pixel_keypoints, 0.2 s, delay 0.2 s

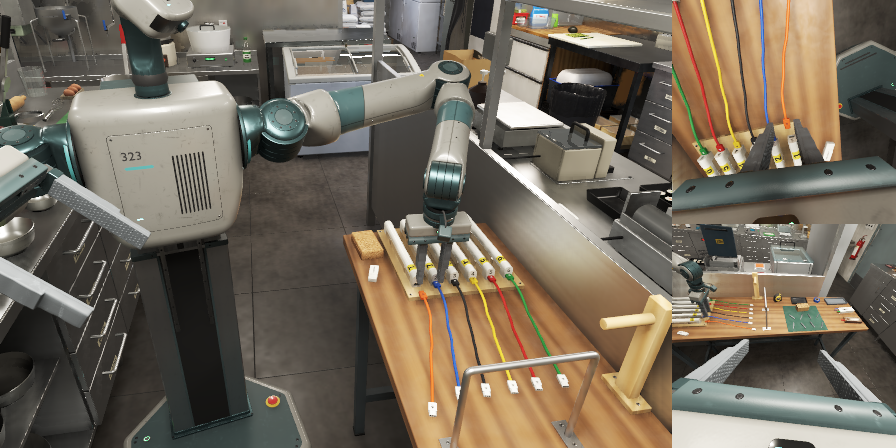R -245 50 530, 79 55 26, -7 51 -86, 128. L 214 120 1110, 1 79 61, -100 6 -5, 36. Camera 745, 0 -87 -49

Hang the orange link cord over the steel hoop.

R169476499 L592538547575598540598596540
